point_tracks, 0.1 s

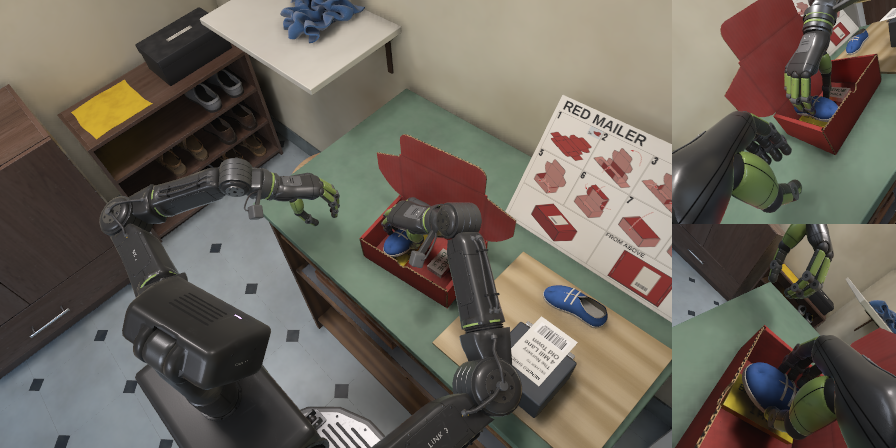R 150 29 1153, 7 43 90, -77 -56 32, 41, tips 15 20 124, 21 77 125, 4 75 125, -13 73 122, -28 73 109. L -28 -18 1166, 43 59 68, -87 46 16, 32, tips 15 -23 124, 21 -70 125, 4 -70 125, -12 -71 121, -27 -73 109. Base. Camera 1025, -17 -59 -79
0: (404.8, 212.2, 1.045)
1: (412.9, 243.8, 1.144)
2: (391.0, 228.4, 1.163)
3: (0.015, 0.020, 0.124)
4: (0.021, 0.077, 0.125)
5: (0.004, 0.075, 0.125)
6: (-0.013, 0.073, 0.122)
7: (-0.028, 0.073, 0.109)
10: (297.2, 180.7, 1.085)
11: (312.9, 220.4, 1.170)
12: (332.7, 209.9, 1.162)
13: (0.015, -0.023, 0.124)
14: (0.021, -0.070, 0.125)
15: (0.004, -0.070, 0.125)
16: (-0.012, -0.071, 0.121)
17: (-0.027, -0.073, 0.109)
base: (0.000, 0.000, 0.000)

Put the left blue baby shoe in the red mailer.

0: (406.3, 219.7, 1.065)
1: (411.5, 248.1, 1.166)
2: (395.2, 236.6, 1.180)
3: (0.016, 0.036, 0.121)
4: (0.021, 0.065, 0.123)
5: (0.004, 0.072, 0.124)
10: (297.3, 180.7, 1.085)
11: (312.9, 220.4, 1.170)
12: (332.8, 209.9, 1.162)
13: (0.015, -0.023, 0.125)
